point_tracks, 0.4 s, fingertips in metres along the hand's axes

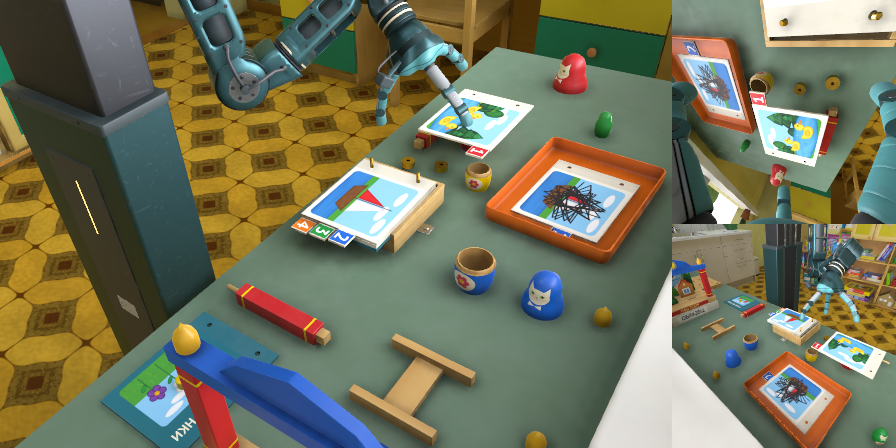R 178 -209 1076, 45 68 58, -35 -46 82, 148, tips 0 -103 140, 89 52 140, -89 51 141. Base. Camera 670, -7 -78 -63
0: (410.7, 45.8, 1.006)
1: (461.1, 119.4, 1.007)
2: (414.6, 90.3, 1.144)
3 thumb: (0.000, -0.103, 0.140)
4 index: (0.089, 0.052, 0.140)
5 middle: (-0.089, 0.051, 0.141)
base: (0.000, 0.000, 0.000)

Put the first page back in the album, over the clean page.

0: (464.5, 36.3, 1.064)
1: (495.1, 115.1, 1.076)
2: (445.8, 81.1, 1.203)
3 thumb: (0.000, -0.102, 0.140)
4 index: (0.089, 0.051, 0.141)
5 middle: (-0.089, 0.052, 0.141)
